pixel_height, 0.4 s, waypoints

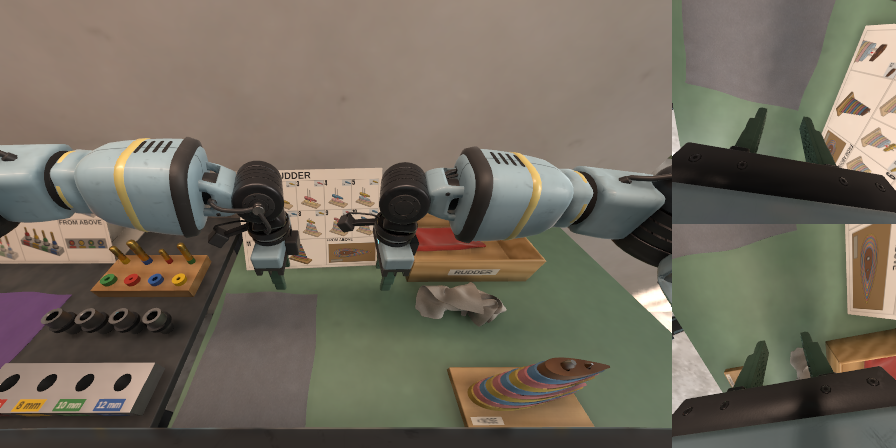R 100 402 274, 0 100 0, -2 0 100, 44. L -113 399 275, 0 100 0, -1 0 100, 44. Base. Head 0 43. Camera 588, 0 68 73, 100 0 0

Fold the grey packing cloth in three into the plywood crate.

R382273186499501500500 L281272189500501500500 B497518499 E500499
